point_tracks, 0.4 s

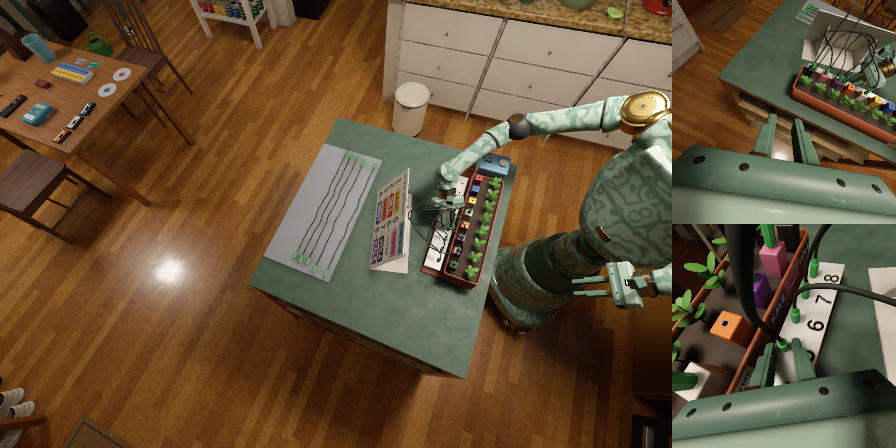R 443 9 1235, 16 93 33, -99 16 2, 23. L 681 179 877, -63 23 74, 15 -90 40, 23. Base. Camera 2093, -9 -42 -90
0: (446.0, 196.1, 1.195)
1: (452.7, 224.4, 1.234)
2: (441.9, 226.2, 1.235)
10: (635.3, 283.4, 0.788)
11: (576.6, 279.6, 0.886)
12: (579.1, 294.6, 0.868)
base: (0.000, 0.000, 0.000)

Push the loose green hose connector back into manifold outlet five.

0: (446.1, 195.5, 1.193)
1: (452.7, 223.8, 1.233)
2: (442.0, 225.5, 1.234)
10: (635.0, 283.4, 0.789)
11: (576.3, 279.6, 0.886)
12: (578.8, 294.6, 0.869)
